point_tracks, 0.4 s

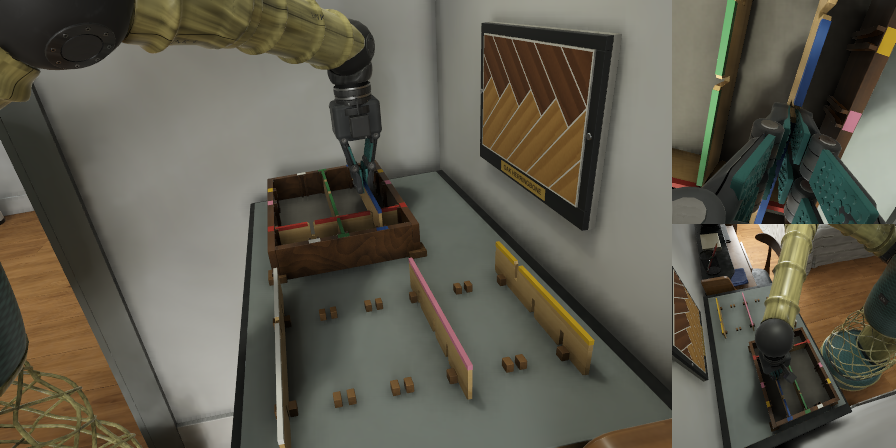R 49 -81 844, 13 89 44, 98 -18 6, 4. Camera 410, -13 -88 -45
0: (354.2, 114.5, 0.791)
1: (355.1, 180.1, 0.843)
2: (367.9, 177.8, 0.845)

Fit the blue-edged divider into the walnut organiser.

0: (355.9, 128.3, 0.801)
1: (357.9, 191.9, 0.854)
2: (368.3, 190.1, 0.855)
